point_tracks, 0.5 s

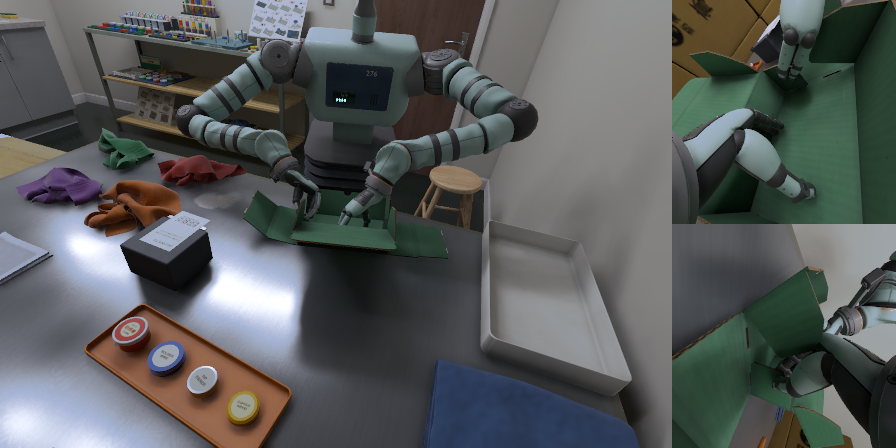R -74 -16 796, -6 97 -25, 100 6 2, 0, tips 8 32 104, 16 42 105, 2 41 105. L 40 19 813, -8 81 58, 76 -33 57, 81, tips 13 8 103, 18 -89 104, 3 -90 105. Base. Camera 509, 7 -80 -59
0: (308.1, 170.4, 0.826)
1: (300.1, 216.3, 0.796)
2: (308.4, 216.8, 0.796)
3: (0.008, 0.032, 0.104)
4: (0.016, 0.042, 0.105)
5: (0.002, 0.041, 0.105)
10: (357.3, 188.1, 0.744)
11: (365.8, 224.0, 0.842)
12: (335.9, 237.9, 0.785)
13: (0.013, 0.008, 0.103)
14: (0.018, -0.089, 0.104)
15: (0.003, -0.090, 0.105)
base: (0.000, 0.000, 0.000)

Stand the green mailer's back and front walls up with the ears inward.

0: (308.1, 173.9, 0.830)
1: (300.1, 219.8, 0.800)
2: (308.3, 220.3, 0.801)
3: (0.014, 0.049, 0.098)
4: (0.016, 0.031, 0.100)
5: (0.004, 0.035, 0.102)
10: (357.2, 182.5, 0.734)
11: (366.1, 217.1, 0.836)
12: (337.8, 233.0, 0.780)
13: (0.017, 0.007, 0.103)
15: (0.003, -0.080, 0.107)
